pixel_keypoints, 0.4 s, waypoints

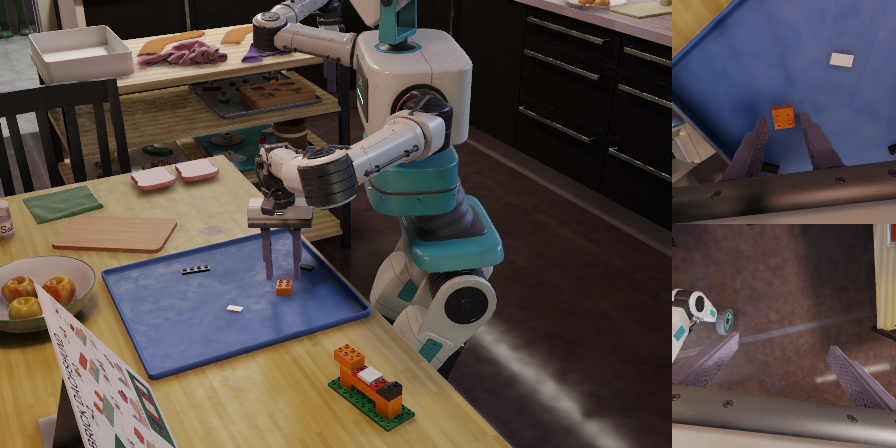R -18 -417 2335, 2 89 46, -9 -46 88, 128. L -111 103 1693, 1 89 46, -100 0 4, 46. Base. Camera 1682, -2 -89 -46

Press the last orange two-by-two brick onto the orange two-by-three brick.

R492224500 L444501502431575502462575502 B500500500
